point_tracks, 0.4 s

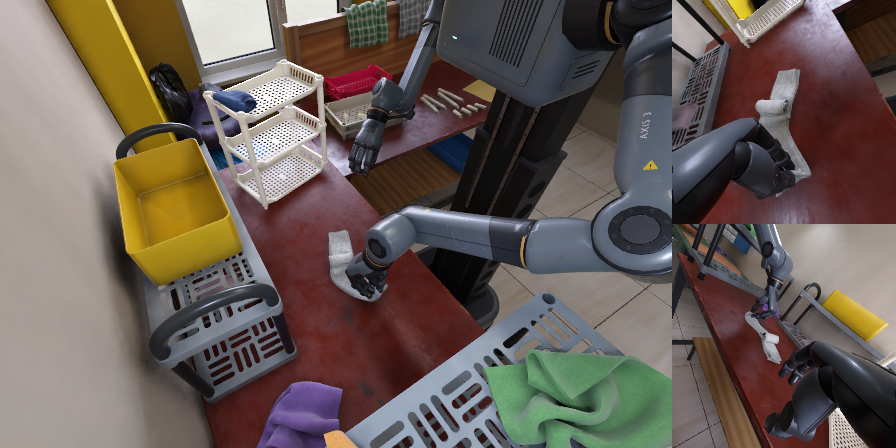R 97 -173 1003, -9 81 58, -47 48 -74, 52, tips 17 13 123, 27 81 125, 6 81 124, -16 81 121. L 95 150 799, 33 76 56, 76 14 -64, 0, tips 16 -36 124, 24 -50 125, 6 -50 126, -13 -47 121. Base. Camera 743, -3 -66 -75
0: (372.8, 127.8, 0.933)
1: (371.3, 162.1, 1.029)
2: (361.9, 170.5, 0.976)
3: (0.017, 0.013, 0.123)
4: (0.027, 0.081, 0.125)
5: (0.006, 0.081, 0.124)
6: (-0.016, 0.081, 0.121)
10: (359.8, 249.4, 0.732)
11: (377.6, 285.7, 0.793)
12: (370.8, 283.6, 0.805)
13: (0.016, -0.036, 0.124)
14: (0.024, -0.050, 0.125)
15: (0.006, -0.050, 0.126)
16: (-0.013, -0.047, 0.121)
base: (0.000, 0.000, 0.000)

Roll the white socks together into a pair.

0: (372.7, 127.8, 0.933)
1: (371.2, 162.1, 1.030)
2: (361.8, 170.5, 0.976)
3: (0.017, 0.013, 0.124)
4: (0.027, 0.082, 0.124)
10: (339.5, 242.5, 0.763)
11: (367.8, 278.8, 0.801)
12: (361.9, 278.3, 0.816)
13: (0.019, -0.052, 0.119)
14: (0.023, -0.041, 0.121)
15: (0.006, -0.044, 0.122)
16: (-0.013, -0.048, 0.121)
